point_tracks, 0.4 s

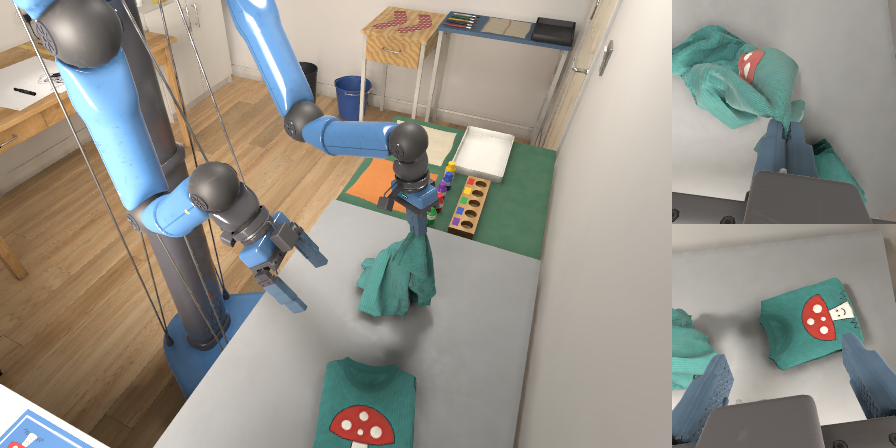R -48 99 747, 61 70 38, -31 65 -70, 94. L 183 11 975, 20 75 63, 55 44 -71, 5. Base. Camera 958, 1 -73 -68
0: (259.3, 232.3, 0.702)
1: (317.9, 257.4, 0.787)
2: (294.2, 306.9, 0.708)
10: (412.4, 184.4, 0.900)
11: (421.3, 230.5, 0.966)
12: (413.6, 225.4, 0.984)
base: (0.000, 0.000, 0.000)

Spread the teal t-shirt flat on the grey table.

0: (259.2, 232.1, 0.702)
1: (317.8, 257.2, 0.787)
2: (294.0, 306.7, 0.708)
10: (407.0, 162.4, 0.888)
11: (420.1, 211.4, 0.948)
12: (416.0, 207.1, 0.964)
